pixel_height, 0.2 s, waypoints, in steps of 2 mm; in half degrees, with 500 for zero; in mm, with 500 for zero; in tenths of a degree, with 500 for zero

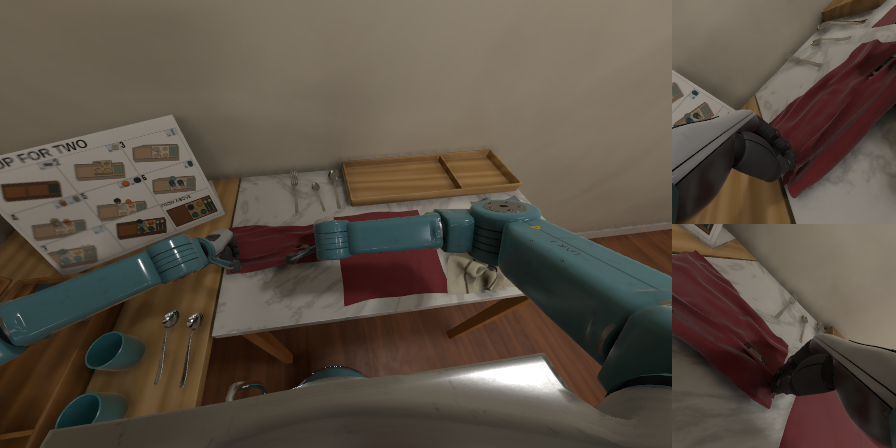R -34 541 332, 0 100 0, -13 0 99, 0, tips 15 43 126, 22 52 126, 6 50 127. L -278 542 298, 0 100 1, 13 1 -99, 0, tips 15 -43 123, 22 -52 125, 5 -51 124. Base. Camera 1401, 0 79 61, 100 0 0

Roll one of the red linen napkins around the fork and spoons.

R323246430500500500500t501510496i499493497m499497497 L233257430500500500500t501497499i499502498m499498500 B500500500
